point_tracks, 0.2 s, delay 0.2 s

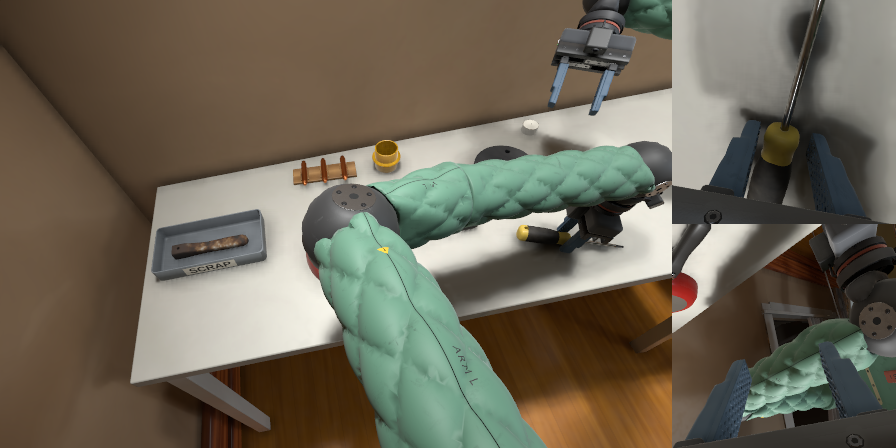R 415 -211 671, -34 94 -3, 89 31 -33, 55. L 469 28 785, -8 55 83, -20 81 -56, 38. Base. Camera 716, -10 -58 -81
0: (595.0, 38.5, 0.675)
1: (549.8, 97.7, 0.684)
2: (597.2, 106.7, 0.659)
10: (603.9, 201.5, 0.685)
11: (567.0, 248.7, 0.769)
12: (563.3, 225.1, 0.801)
base: (0.000, 0.000, 0.000)

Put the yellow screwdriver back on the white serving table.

0: (594.8, 38.6, 0.675)
1: (549.7, 97.8, 0.684)
2: (597.1, 106.7, 0.659)
10: (614.5, 187.9, 0.655)
11: (574.9, 238.6, 0.738)
12: (570.8, 214.4, 0.771)
